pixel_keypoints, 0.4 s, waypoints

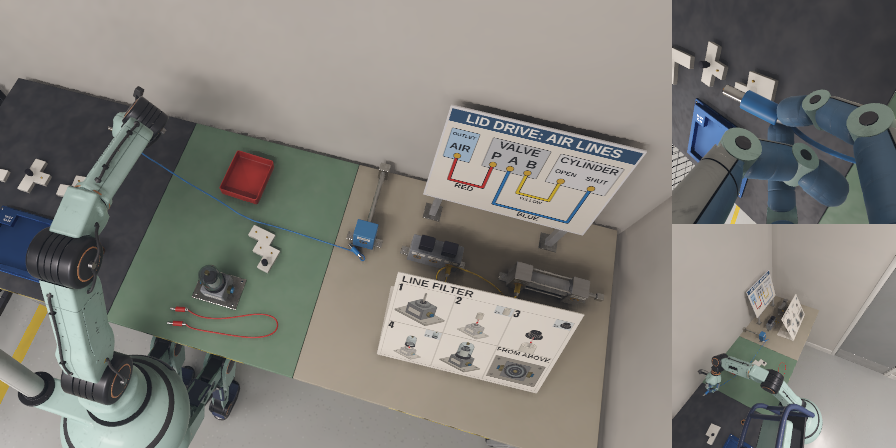R -550 -232 1355, -53 -1 85, 67 61 42, 15, tips 0 29 101, 8 0 141, -10 3 143. Base. Camera 1408, 0 -38 -92

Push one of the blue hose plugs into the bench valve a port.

R270337450254336449263348449t500500500i484498490m517496490 B500500500
